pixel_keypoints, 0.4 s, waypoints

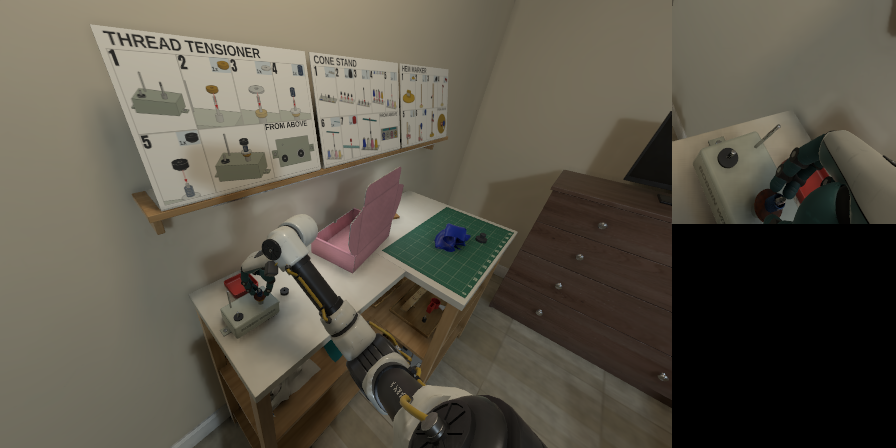R -201 175 669, -6 85 52, -97 -17 16, 20, tips 15 29 124, 23 64 126, 6 65 125, -10 40 66, -21 39 60. Base. Head -48 28. Camera 601, 7 -85 -52

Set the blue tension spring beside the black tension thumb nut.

R419544500428598502420595498t500506500i500490500m500490500l500500500 B500500500 E501500
